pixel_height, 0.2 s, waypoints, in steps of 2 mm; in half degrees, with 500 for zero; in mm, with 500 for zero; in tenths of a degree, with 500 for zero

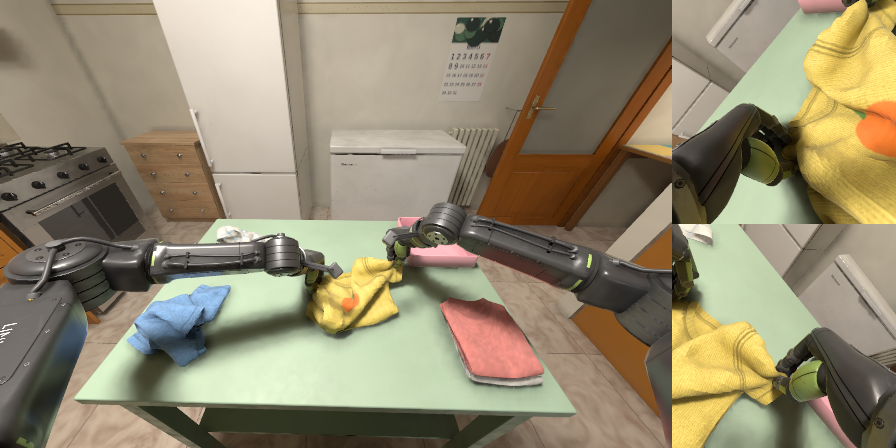R 158 443 442, 0 100 1, -31 -1 95, 0, tips 15 36 124, 21 50 126, 6 49 125, -13 47 122, -28 49 109. L -58 494 407, 0 100 1, -30 1 -95, 25, tips 15 -25 124, 21 -65 126, 4 -66 125, -13 -67 122, -28 -69 109. Base. Camera 1309, 0 58 81, 100 0 0

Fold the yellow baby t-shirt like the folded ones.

R393260433t505541477i497475486m499488493r500500500l500500500 L314283406498500501486t500493500i500510500m500508500r500508500l500509500 B499500500
